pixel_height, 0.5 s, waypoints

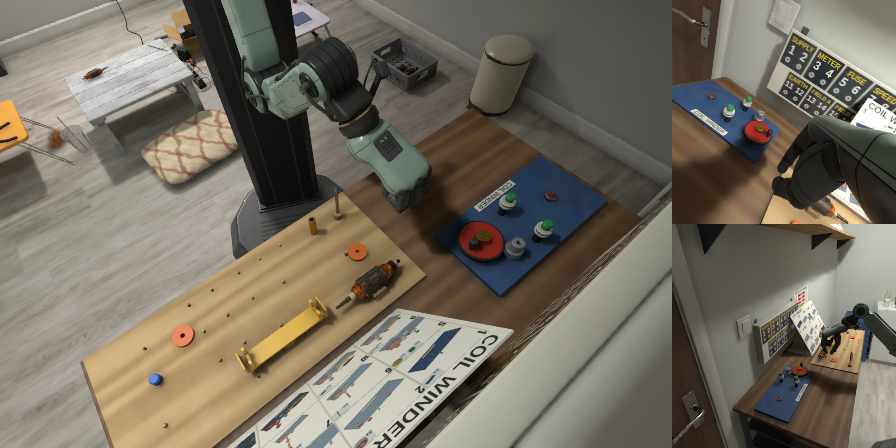R 97 543 409, 12 99 6, 68 -4 -73, 0, tips 20 43 147, 22 69 149, 8 52 88, -13 49 78. Base. Camera 673, -4 84 54, 100 5 0

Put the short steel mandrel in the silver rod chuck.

R333178139506503492505t499496501i498505501m500500502r500500502 B500500500
